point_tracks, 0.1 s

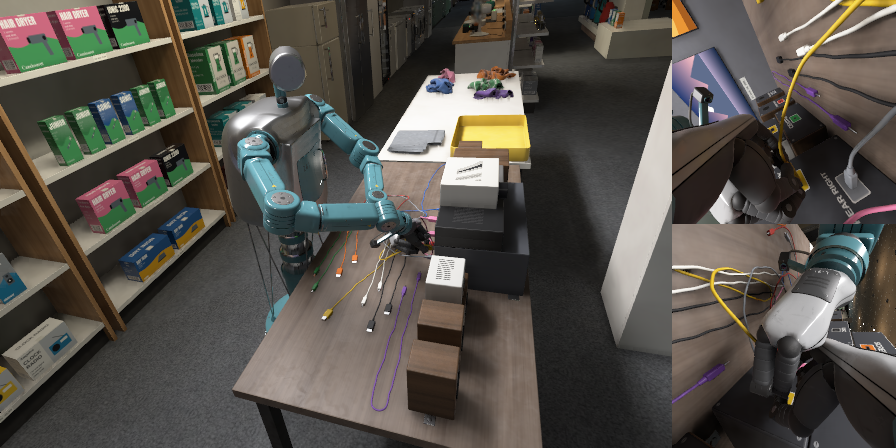R 284 75 1200, 67 71 19, 28 -48 83, 6, tips 16 33 107, 19 62 109, 7 45 62. L 263 73 1200, 90 40 -19, 39 -52 76, 0, tips 18 -35 107, 19 -53 109, 6 -44 66. Base. Camera 830, -12 -84 -52
0: (403.0, 219.3, 1.177)
1: (427.8, 249.8, 1.189)
2: (428.5, 245.3, 1.210)
3: (0.016, 0.033, 0.107)
4: (0.019, 0.062, 0.109)
5: (0.007, 0.045, 0.062)
10: (385.1, 231.0, 1.222)
11: (422.1, 245.1, 1.207)
12: (420.6, 248.8, 1.192)
13: (0.018, -0.035, 0.107)
14: (0.019, -0.053, 0.109)
15: (0.006, -0.044, 0.066)
base: (0.000, 0.000, 0.000)

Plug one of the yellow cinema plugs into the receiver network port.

0: (402.7, 219.2, 1.178)
1: (427.7, 249.1, 1.192)
2: (428.3, 245.6, 1.209)
3: (0.019, 0.059, 0.087)
4: (0.025, 0.034, 0.086)
10: (385.4, 231.0, 1.224)
11: (422.3, 245.0, 1.209)
12: (420.9, 248.8, 1.194)
13: (0.022, -0.064, 0.085)
14: (0.026, -0.026, 0.084)
15: (0.006, -0.044, 0.064)
base: (0.000, 0.000, 0.001)
